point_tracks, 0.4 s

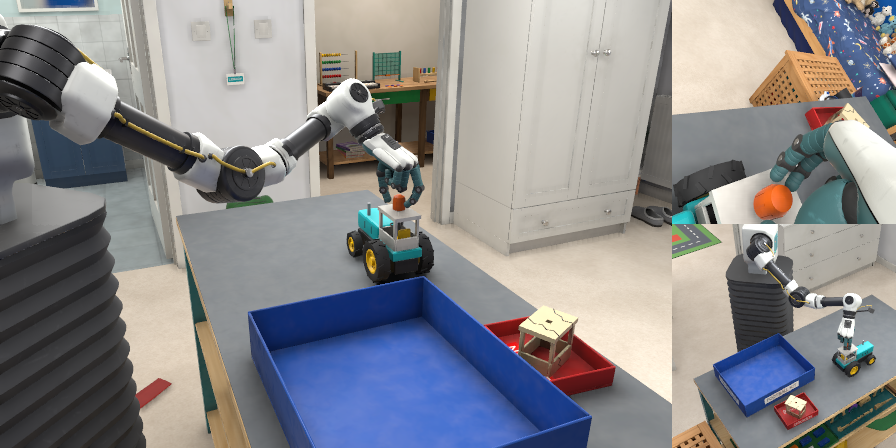R 129 -53 1171, 2 93 37, 88 16 -46, 32, tips 15 23 124, 24 70 125, 6 70 125, -10 41 59, -21 39 54. Base. Camera 561, -2 -93 -37
0: (398.8, 140.4, 1.127)
1: (385.9, 195.7, 1.183)
2: (409.4, 199.2, 1.159)
3: (0.015, 0.023, 0.124)
4: (0.024, 0.070, 0.125)
5: (0.006, 0.070, 0.125)
6: (-0.010, 0.041, 0.059)
7: (-0.021, 0.039, 0.054)
base: (0.000, 0.000, 0.000)

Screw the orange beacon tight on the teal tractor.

0: (399.2, 141.0, 1.125)
1: (386.4, 199.8, 1.160)
2: (409.3, 196.3, 1.178)
3: (0.016, 0.022, 0.124)
4: (0.024, 0.071, 0.125)
5: (0.006, 0.071, 0.125)
6: (-0.010, 0.040, 0.066)
7: (-0.021, 0.039, 0.058)
